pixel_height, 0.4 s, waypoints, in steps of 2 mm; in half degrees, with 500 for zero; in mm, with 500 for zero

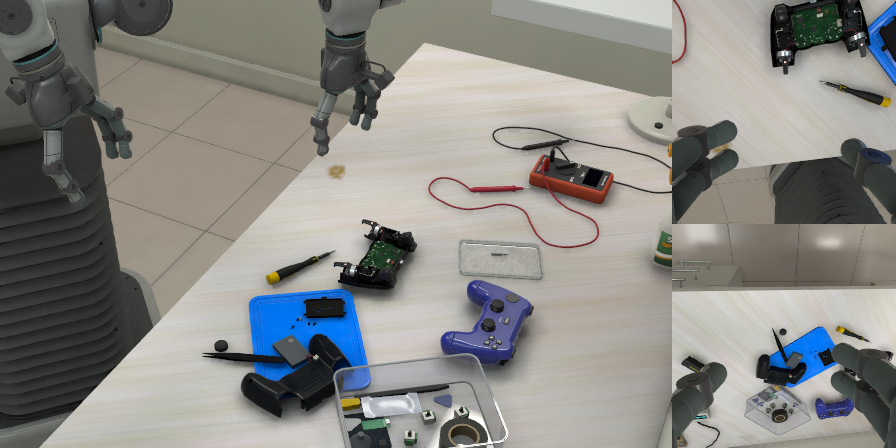R -302 696 1001, 30 96 -2, 39 -10 92, 79, tips 0 -53 146, 12 44 147, -12 44 147. L 19 796 1251, 0 100 0, -62 0 -78, 77, tips 0 52 146, 12 -42 144, -12 -42 143. Camera 1738, 1 62 79, 100 -1 0

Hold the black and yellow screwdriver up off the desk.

R125169512479450480476t500514500i500488500m500488500 L337151461499463499477t500486491i500510487m500509488
